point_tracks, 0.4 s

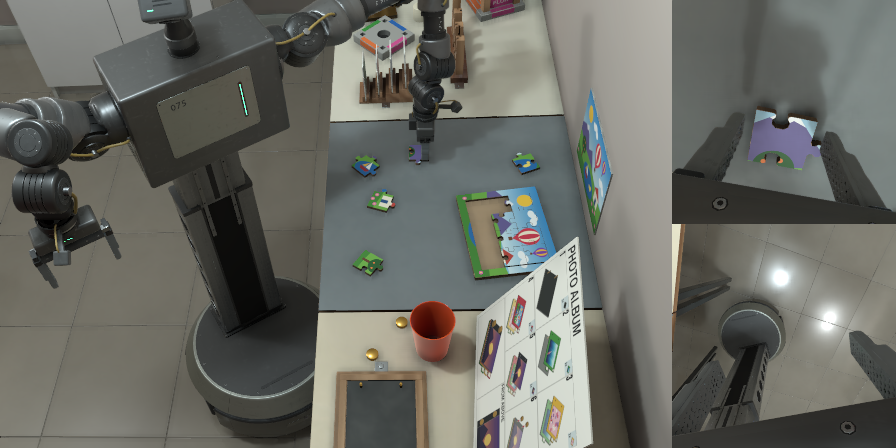R -457 76 1446, 8 62 78, -87 42 -25, 110. L 251 -219 2239, 7 62 78, -8 78 -62, 67. Base. Camera 2557, -8 -62 -78
0: (60.6, 224.1, 1.353)
1: (117.2, 249.5, 1.463)
2: (49.4, 280.8, 1.430)
10: (424.7, 114.0, 2.146)
11: (424.0, 156.5, 2.212)
12: (424.2, 134.0, 2.266)
base: (0.000, 0.000, 0.000)

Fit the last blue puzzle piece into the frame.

0: (60.2, 224.1, 1.353)
1: (116.9, 249.5, 1.463)
2: (49.0, 280.9, 1.430)
10: (424.1, 115.7, 2.148)
11: (424.0, 158.0, 2.215)
12: (424.2, 135.5, 2.269)
